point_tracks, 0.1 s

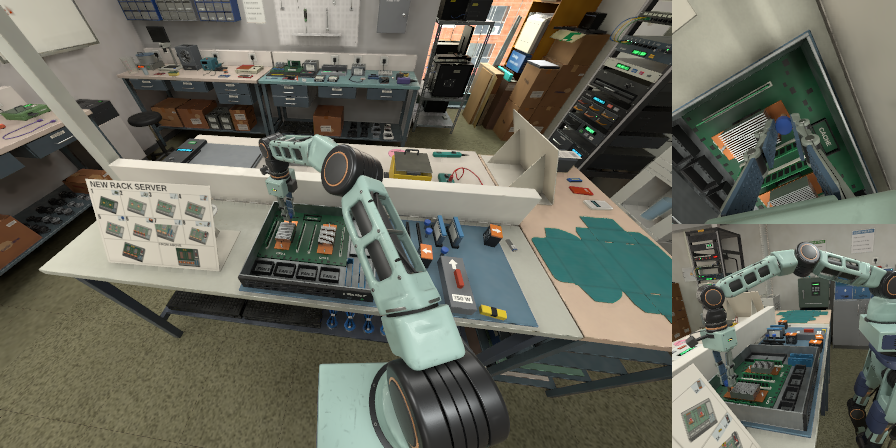R -184 -41 875, 0 68 74, 35 -69 63, 23. Base. Head -1 47. Camera 697, 0 -68 -73
0: (282.3, 188.2, 0.787)
1: (285.1, 216.2, 0.861)
2: (290.4, 208.9, 0.889)
base: (0.000, 0.000, 0.000)
head: (-0.018, 0.820)

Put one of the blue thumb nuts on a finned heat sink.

0: (282.3, 188.3, 0.788)
1: (284.4, 214.6, 0.868)
2: (291.2, 210.7, 0.883)
